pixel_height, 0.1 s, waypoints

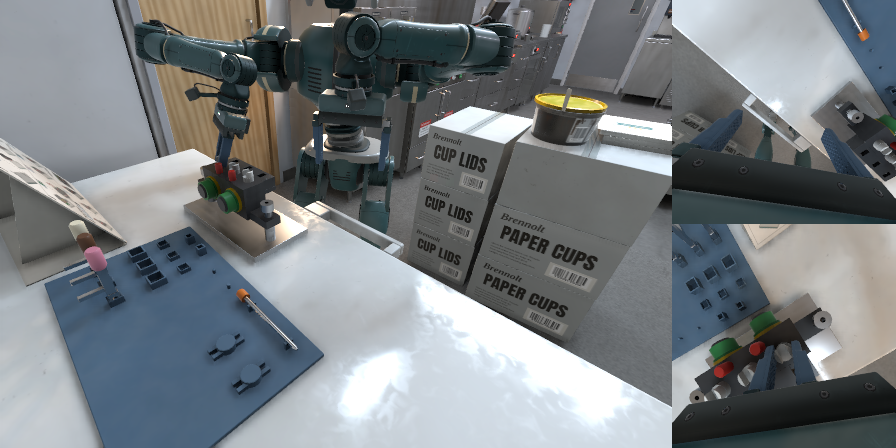R -272 341 772, -30 94 -15, -46 -1 89, 22. L 32 264 606, 0 100 0, -98 0 21, 110. Base. Camera 498, 1 56 83, 100 -2 0

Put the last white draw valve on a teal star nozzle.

R220159156500500500478 L349159234 B500500500
